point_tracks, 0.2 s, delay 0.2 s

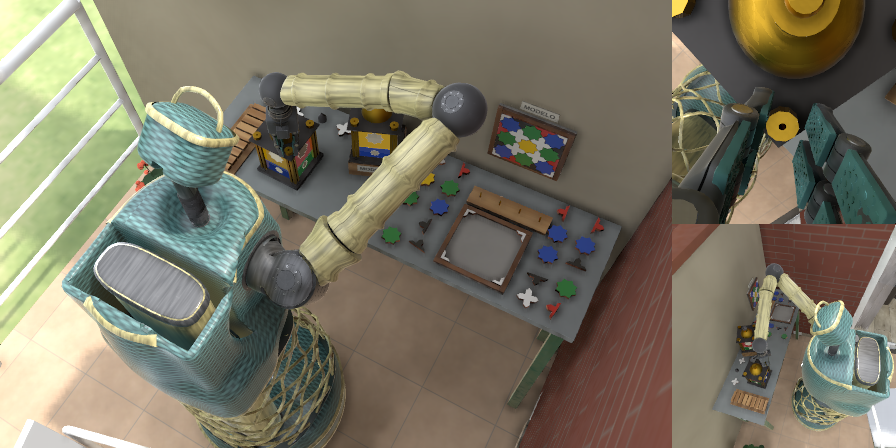R -134 -219 1844, 6 49 87, 100 -8 -3, 28. Base. Camera 1678, -6 -49 -87
0: (281.2, 117.2, 1.740)
1: (278.5, 145.1, 1.845)
2: (295.4, 143.7, 1.844)
base: (0.000, 0.000, 0.000)

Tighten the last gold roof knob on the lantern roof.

0: (282.1, 120.5, 1.751)
1: (282.5, 151.1, 1.850)
2: (292.8, 143.5, 1.861)
